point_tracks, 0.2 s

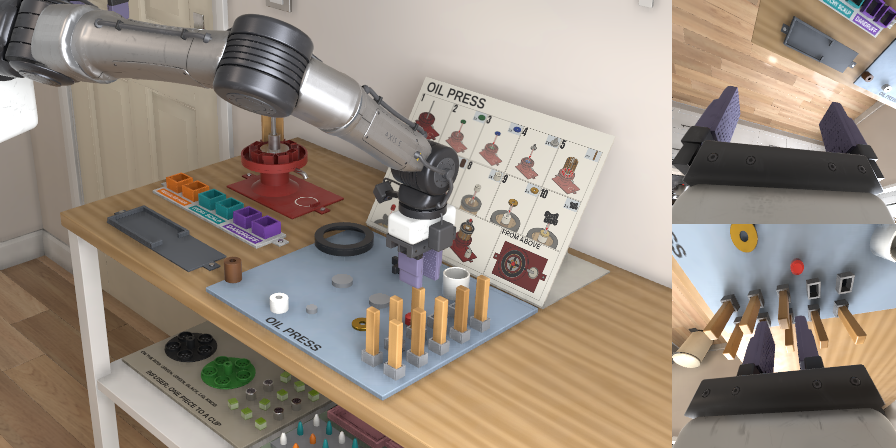R 125 72 1486, -1 90 44, 74 -29 61, 27. L -423 -361 1771, -1 90 44, 83 25 -50, 94. Base. Camera 837, 1 -90 -44
0: (422.1, 198.3, 1.433)
1: (407.7, 276.6, 1.471)
2: (429.2, 266.5, 1.500)
10: (89.8, -49.1, 1.718)
11: (119.8, 24.5, 1.742)
12: (74.2, 15.0, 1.799)
base: (0.000, 0.000, 0.000)

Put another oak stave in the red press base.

0: (422.1, 199.9, 1.435)
1: (407.6, 278.2, 1.473)
2: (429.2, 268.1, 1.501)
10: (89.9, -49.2, 1.718)
11: (119.8, 24.5, 1.742)
12: (74.2, 14.9, 1.799)
